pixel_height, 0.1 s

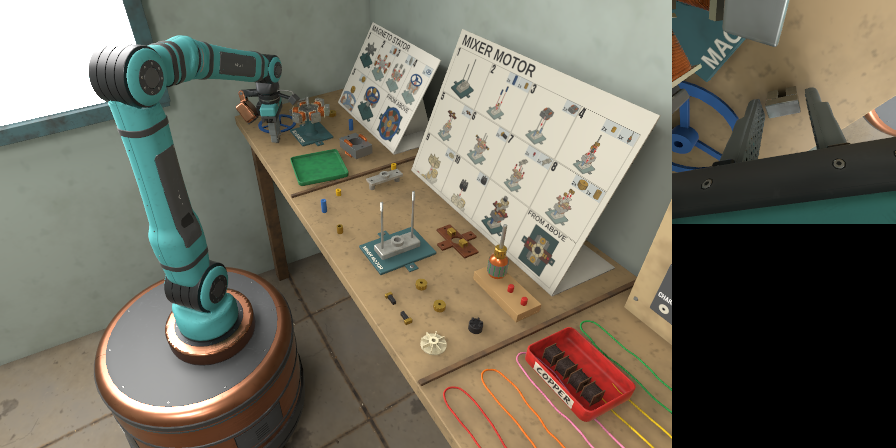R -251 779 1453, 0 100 0, -10 0 -100, 40. Camera 802, -4 63 78, 100 7 0

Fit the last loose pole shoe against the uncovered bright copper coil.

R275134022500500500460
